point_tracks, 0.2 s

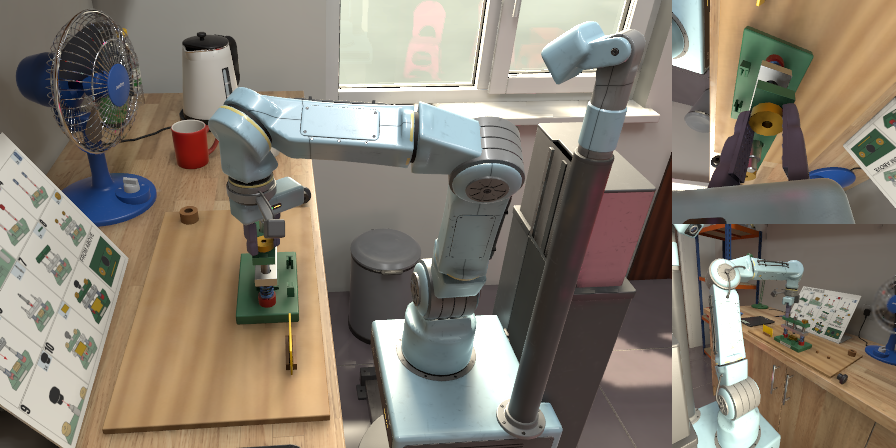R -121 32 891, -2 84 55, -79 32 -52, 27. Base. Camera 664, 1 -84 -54
0: (249.7, 173.5, 0.826)
1: (267.9, 238.7, 0.904)
2: (240.9, 249.5, 0.879)
base: (0.000, 0.000, 0.000)

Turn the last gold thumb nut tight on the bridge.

0: (249.3, 174.4, 0.825)
1: (270.2, 238.3, 0.906)
2: (237.7, 251.7, 0.876)
